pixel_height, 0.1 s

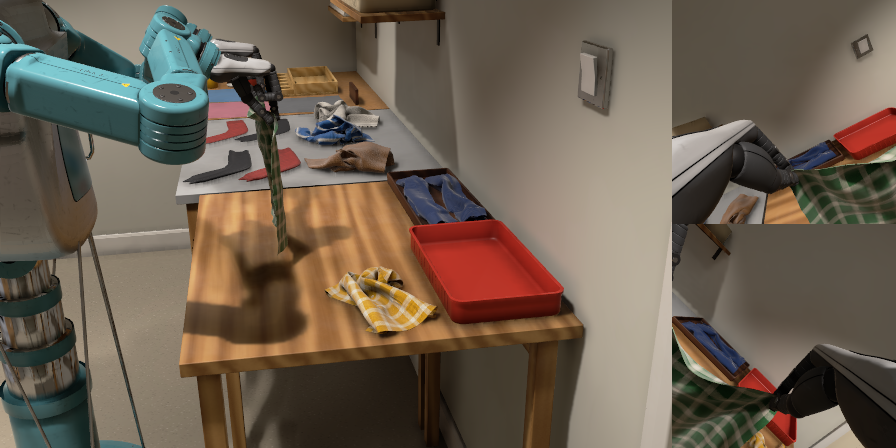R -123 304 1310, 37 93 7, 91 -38 19, 0, tips 15 39 126, 17 51 126, 6 45 63. L -167 306 1526, 42 89 -16, -88 37 -28, 0, tips 16 -40 125, 17 -51 126, 6 -45 63. Base. Camera 603, -1 37 93, 100 3 0

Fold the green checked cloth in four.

R273115298500500500501t501516495i502488496m500500500 L260092297500500500500t500485495i502513495m500500500 B496500500
